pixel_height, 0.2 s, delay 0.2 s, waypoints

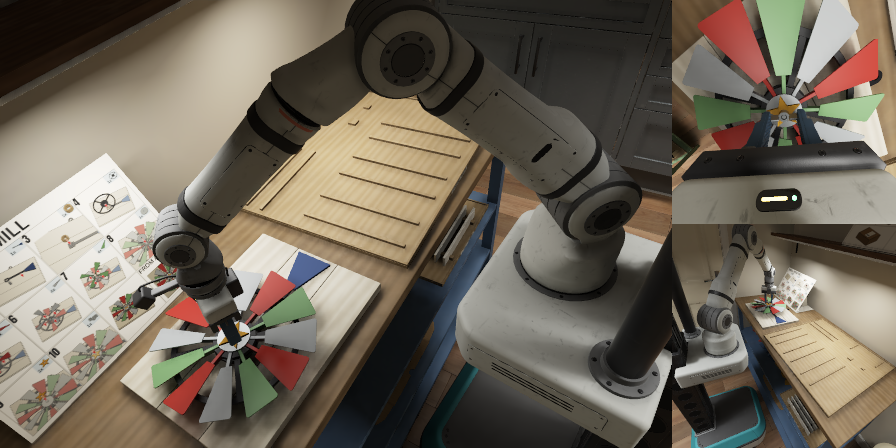R -268 658 446, 0 100 0, -51 0 86, 37. Base. Camera 744, -9 70 71, 99 13 0

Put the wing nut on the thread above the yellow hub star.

R228327086500511500463 B500500500
